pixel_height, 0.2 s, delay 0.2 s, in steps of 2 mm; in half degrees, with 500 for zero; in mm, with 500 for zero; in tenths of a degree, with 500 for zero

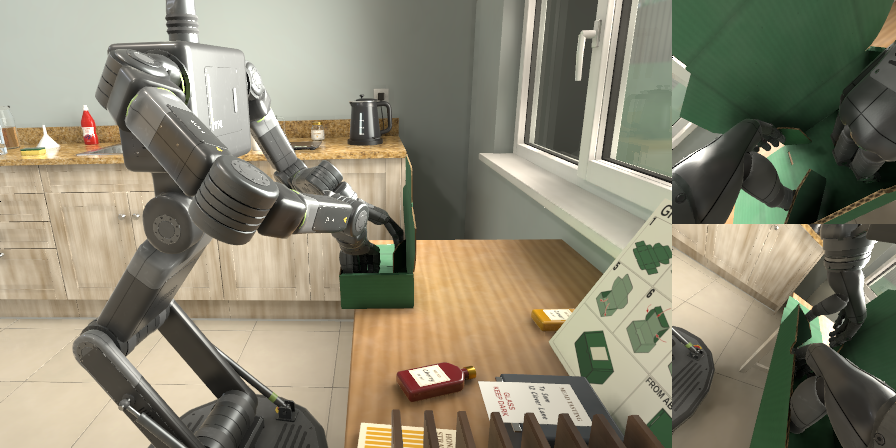R 27 439 962, 1 100 0, 28 -1 96, 60, tips 12 10 124, 20 84 125, 4 85 124, -12 86 122, -27 89 109. L 93 404 1087, 14 99 -1, -99 14 9, 78, tips 14 0 125, 20 -93 125, 4 -94 126, -13 -94 122, -28 -95 107. Base. Camera 1216, -1 29 96, 100 3 0

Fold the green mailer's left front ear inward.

R351288384498500502501t503499500i501500500m500501501r500500500l500501500 L377253406500500500501t502500500i501500500m500500500r500500500 B500500500
